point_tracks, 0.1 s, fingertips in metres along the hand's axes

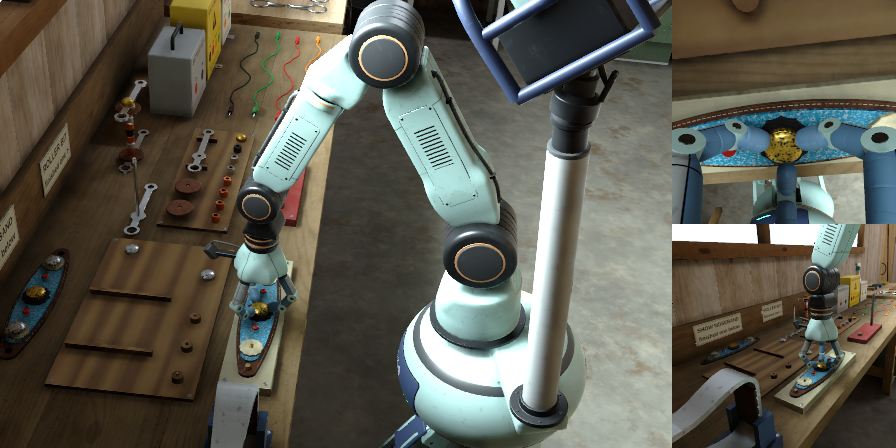R -140 155 1576, -8 81 59, 64 -41 65, 28, tips 0 -22 132, 19 9 132, -18 13 133. Base. Camera 1090, 8 -81 -59
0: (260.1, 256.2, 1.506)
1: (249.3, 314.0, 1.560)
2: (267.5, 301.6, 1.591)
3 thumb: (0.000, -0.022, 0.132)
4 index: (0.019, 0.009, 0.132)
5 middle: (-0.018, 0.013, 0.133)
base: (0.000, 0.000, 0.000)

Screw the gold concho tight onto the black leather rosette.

0: (260.2, 256.3, 1.506)
1: (252.3, 312.0, 1.565)
2: (264.6, 303.6, 1.586)
3 thumb: (0.000, -0.011, 0.126)
4 index: (-0.002, 0.009, 0.120)
5 middle: (-0.006, -0.006, 0.120)
